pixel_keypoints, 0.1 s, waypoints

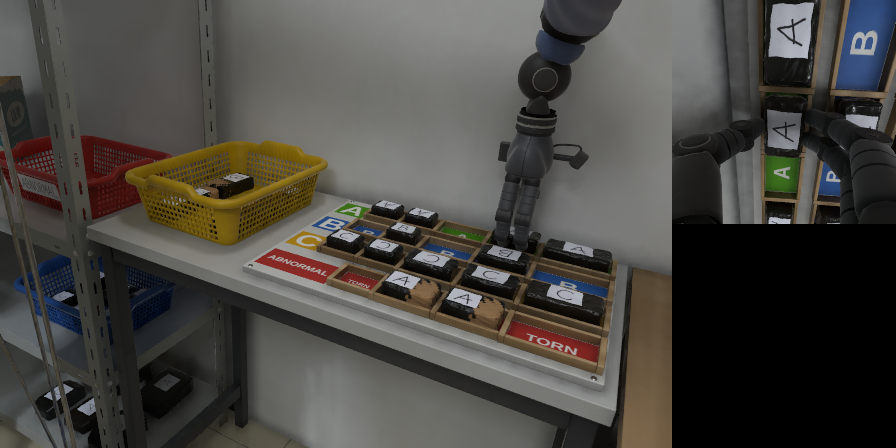R 316 12 919, -1 91 41, -49 35 -79, 44, tips 0 -34 176, 15 33 178, -15 33 178. Base. Camera 398, 5 -92 -39

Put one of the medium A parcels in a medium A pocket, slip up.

R691412500683499502675520498t500498500i500502500m500502500 B500500500
